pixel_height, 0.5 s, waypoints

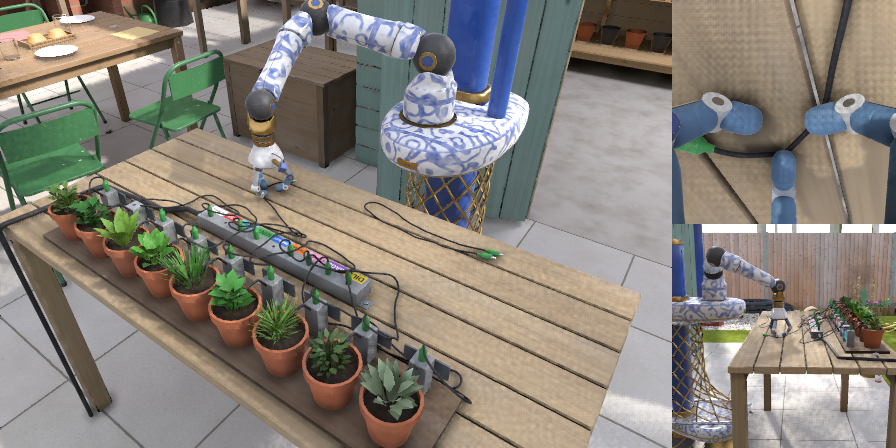R -192 731 1174, 0 100 0, -100 0 -9, 32, tips 0 -24 133, 21 12 132, -21 12 133. Base. Camera 736, -1 58 81, 100 1 0

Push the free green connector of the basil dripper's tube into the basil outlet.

R264145144500500500501t500500500i500500500m500500500 B500500500
